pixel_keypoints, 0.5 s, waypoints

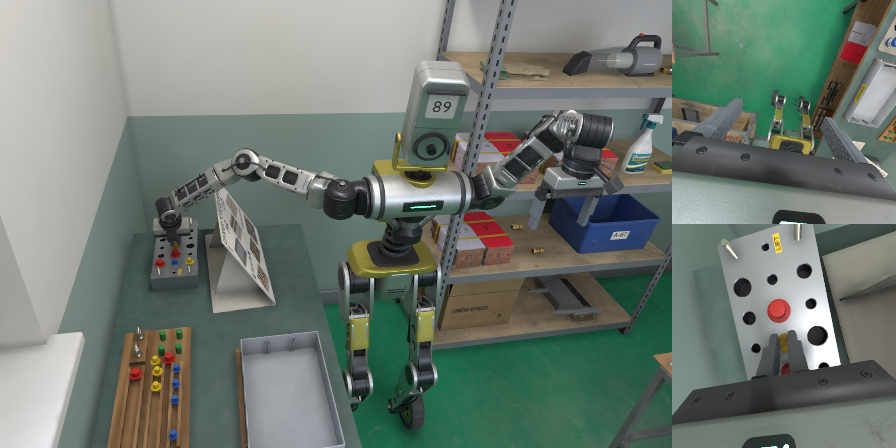R -542 59 1706, -15 51 85, 98 -6 21, 12. L 477 -6 1083, -7 83 56, -97 6 -21, 110. Base. Camera 1109, 7 -83 -56

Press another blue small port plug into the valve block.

R335497499332525498348523500 L738421500 B500500500
